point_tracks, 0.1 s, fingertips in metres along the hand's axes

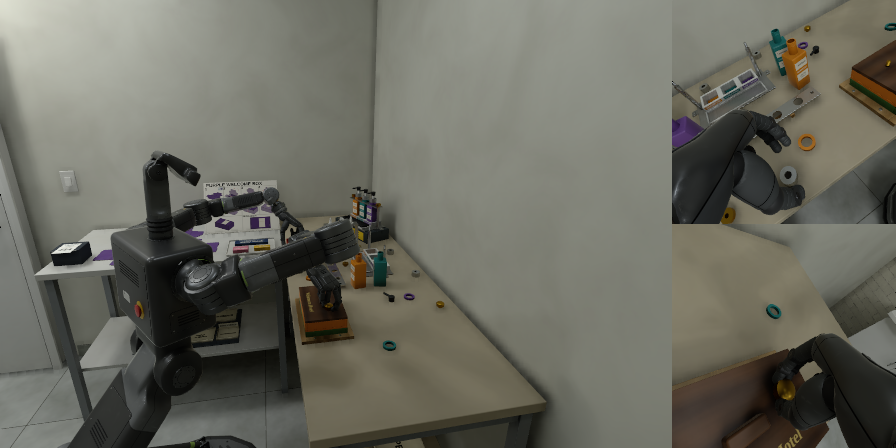R -21 264 1200, 1 95 32, 73 21 -65, 15, tips 6 32 123, 23 58 124, 10 66 126, -10 41 57, -21 40 52. L -187 83 1560, -6 100 -2, -100 -7 -1, 50, tips 15 -14 125, 24 -79 125, 6 -79 125, -10 -40 66, -21 -39 60. Base. Camera 719, 0 -95 -32
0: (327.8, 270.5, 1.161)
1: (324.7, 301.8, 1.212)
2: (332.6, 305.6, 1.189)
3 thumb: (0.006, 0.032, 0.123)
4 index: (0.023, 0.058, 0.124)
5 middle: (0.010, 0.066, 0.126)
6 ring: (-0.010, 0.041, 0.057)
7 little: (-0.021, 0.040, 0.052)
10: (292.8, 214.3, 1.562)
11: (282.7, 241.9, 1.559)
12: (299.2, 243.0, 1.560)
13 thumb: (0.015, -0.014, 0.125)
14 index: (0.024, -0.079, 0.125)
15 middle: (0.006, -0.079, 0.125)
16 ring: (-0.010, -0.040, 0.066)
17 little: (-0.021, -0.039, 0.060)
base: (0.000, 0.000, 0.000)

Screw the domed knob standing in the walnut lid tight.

0: (327.5, 270.4, 1.160)
1: (326.2, 302.5, 1.206)
2: (329.8, 305.1, 1.191)
3 thumb: (0.024, 0.067, 0.107)
4 index: (0.021, 0.047, 0.120)
5 middle: (0.005, 0.043, 0.115)
6 ring: (-0.011, 0.042, 0.056)
7 little: (-0.021, 0.041, 0.052)
10: (292.8, 214.3, 1.562)
11: (282.7, 242.0, 1.559)
12: (299.0, 243.0, 1.560)
16 ring: (-0.010, -0.040, 0.065)
